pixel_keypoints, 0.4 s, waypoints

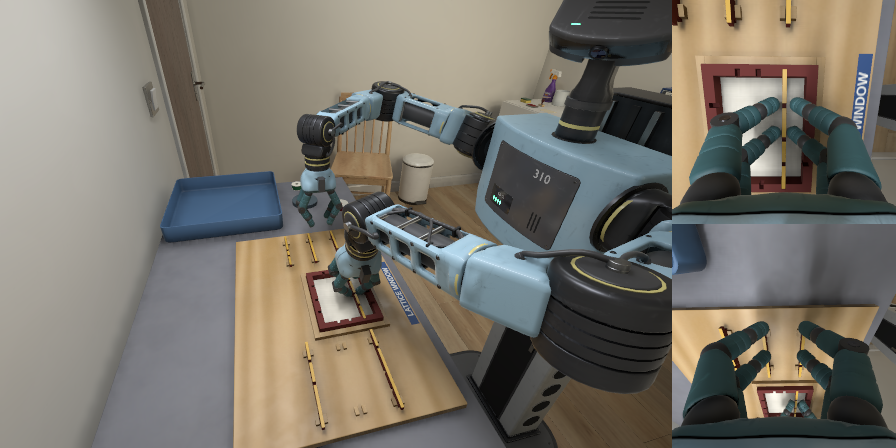R -43 -17 843, 1 88 48, 97 -11 20, 30, tips 19 -23 131, 19 23 131, -19 23 131, -19 -23 131. L 33 124 691, -9 61 79, 97 -12 21, 10, tips 19 13 131, 19 -12 131, -19 -11 131, -19 11 131. Base. Camera 518, 2 -84 -55

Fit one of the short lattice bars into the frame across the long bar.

R481422500474490501491487499t500501500i500500500m500500500r500500500 L523529478524577480507580481t500502500i500498500m500498501r500501500 B500500500
